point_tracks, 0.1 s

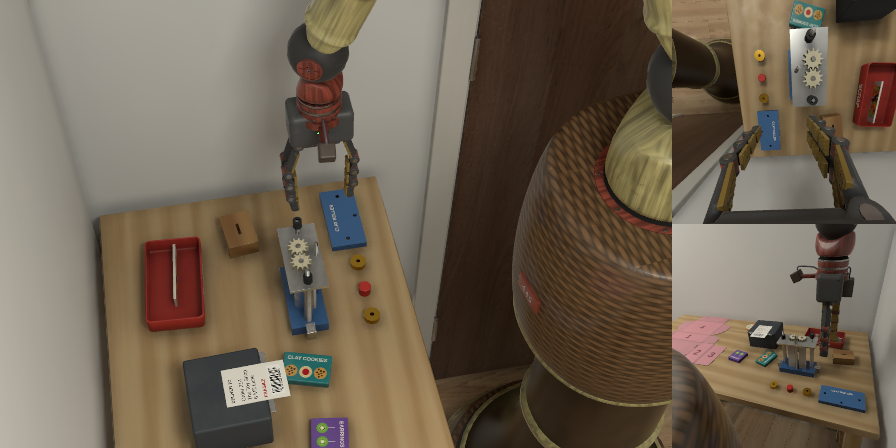R -23 -54 1577, 0 63 77, -98 14 -11, 73. Camera 1359, 0 -62 -78
0: (318.8, 133.1, 1.484)
1: (349.8, 183.7, 1.582)
2: (289.8, 192.1, 1.572)

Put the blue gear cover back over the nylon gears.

0: (329.0, 138.3, 1.534)
1: (358.3, 186.8, 1.633)
2: (300.3, 194.9, 1.622)
